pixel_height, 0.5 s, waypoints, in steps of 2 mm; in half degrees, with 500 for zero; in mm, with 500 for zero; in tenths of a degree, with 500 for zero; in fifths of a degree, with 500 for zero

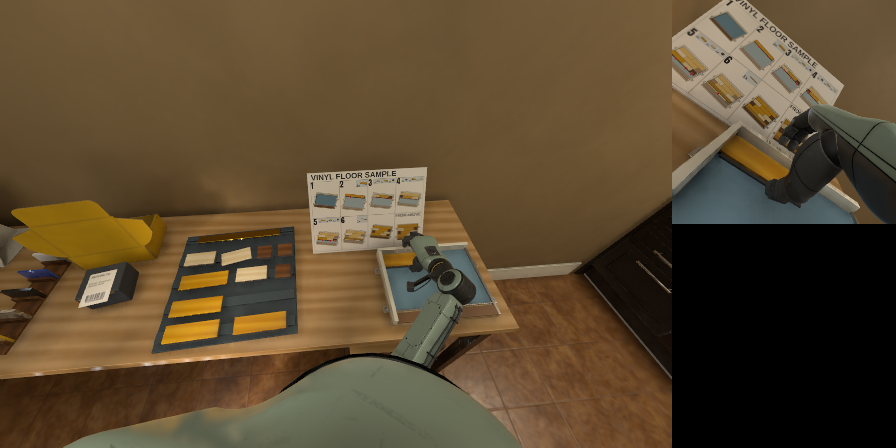R 260 734 501, -4 91 41, -8 -41 91, 62, tips 20 15 149, 31 96 150, 8 96 150, -13 48 79. Base. Head 23 49. Camera 1655, 0 75 66, 100 0 0

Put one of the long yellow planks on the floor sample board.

R406252459499500500499t501500500m500500500r500500500 B501500500
